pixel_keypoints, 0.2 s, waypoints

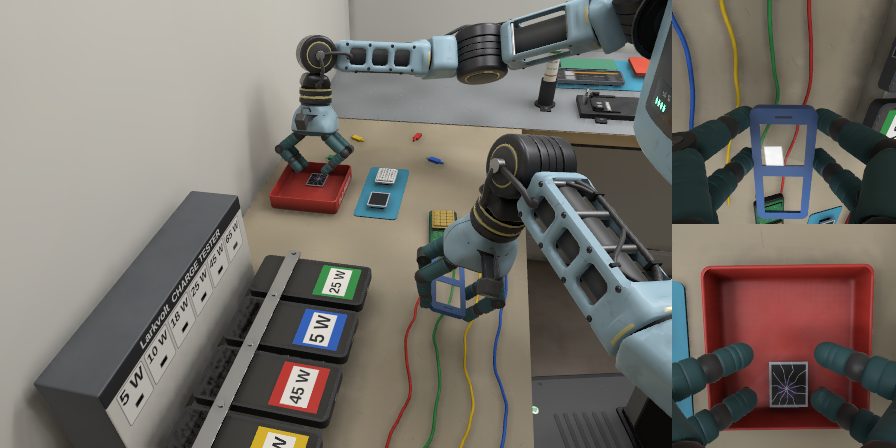R -41 -95 1019, -3 94 34, -97 -11 23, 37, tips 19 -26 111, 19 27 111, -19 27 111, -19 -27 111. L 147 95 698, -24 70 67, -96 -28 -5, 40, tips 18 28 130, 19 -29 131, -19 -29 131, -19 28 131. Base. Camera 577, -6 -79 -61

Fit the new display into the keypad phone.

R500329466514429465482424467t500499500i500500500m500500499r500500500 L650513500594598500626613499t500458477i501558449m500558450r500443452
